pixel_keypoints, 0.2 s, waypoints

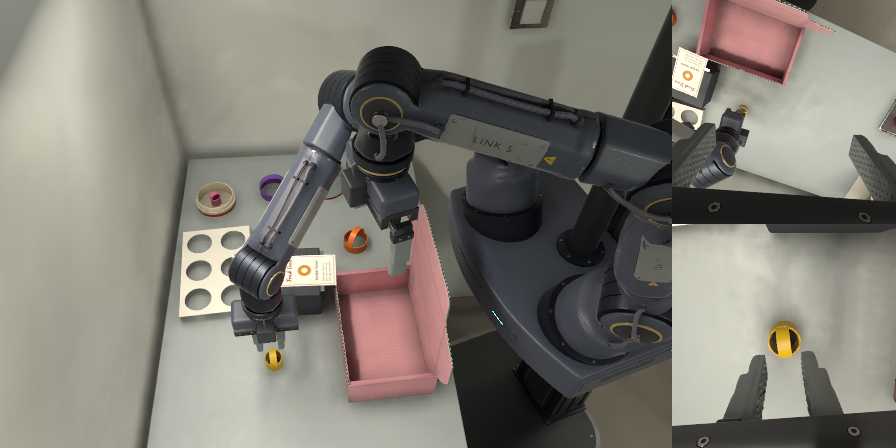R -121 219 1133, 1 64 77, 99 -10 7, 28. L 54 9 791, 1 65 76, 35 71 -61, 110. Base. Camera 1085, -1 -65 -76

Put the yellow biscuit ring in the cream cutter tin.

R427623500421677500447673500 L545409500561566500522458500 B501499501
